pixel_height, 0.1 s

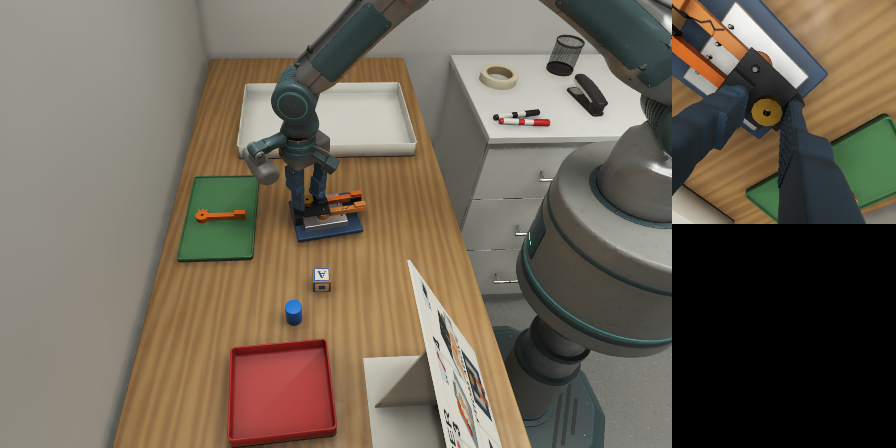R -56 668 694, -1 100 0, -76 0 -65, 33. Base. Camera 736, 2 73 69, 100 -3 0

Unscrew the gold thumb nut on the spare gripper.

R299198068500564500500 B500500500
